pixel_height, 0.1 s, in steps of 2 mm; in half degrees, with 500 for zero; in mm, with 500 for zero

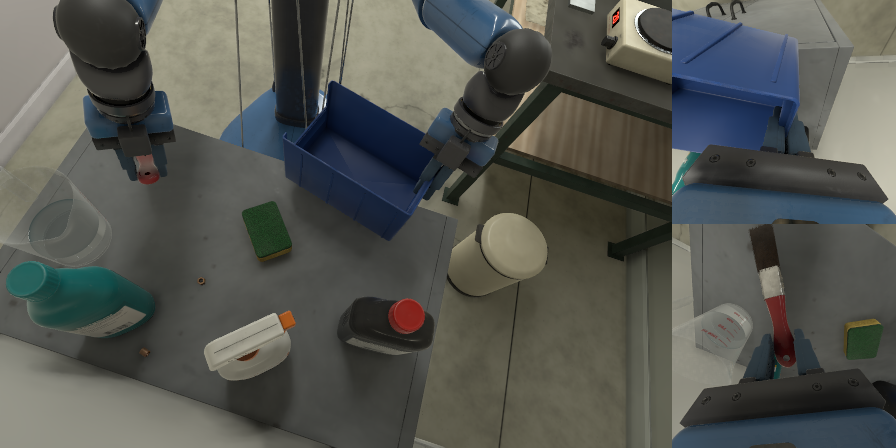R -226 525 289, -11 98 -15, 94 15 31, 30. L 211 535 285, -23 92 -32, 85 3 -53, 7. Camera 1564, 11 92 37, 99 -12 0

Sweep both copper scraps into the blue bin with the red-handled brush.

R146177536474511495470 L406159515501495501493
